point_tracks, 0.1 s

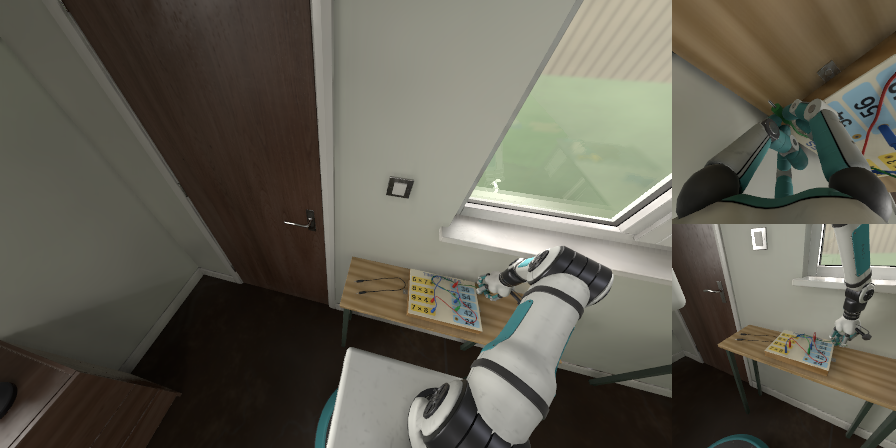R 677 302 1010, 3 54 84, -90 -35 26, 34, tips 0 27 100, 9 -2 143, 14 19 146, -14 19 146, -12 -2 144. Base. Camera 1017, 0 -67 -74
0: (500.9, 281.3, 0.909)
1: (491.7, 292.5, 1.003)
2: (478.8, 287.3, 1.017)
3: (0.000, 0.027, 0.100)
4: (0.009, -0.002, 0.143)
5: (0.014, 0.019, 0.146)
6: (-0.014, 0.019, 0.146)
7: (-0.012, -0.002, 0.144)
base: (0.000, 0.000, 0.000)

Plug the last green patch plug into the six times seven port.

0: (505.6, 283.2, 0.909)
1: (496.0, 293.9, 1.003)
2: (483.0, 290.6, 1.013)
3: (0.000, 0.027, 0.099)
4: (0.000, -0.001, 0.139)
6: (-0.014, 0.020, 0.146)
7: (-0.002, -0.001, 0.138)
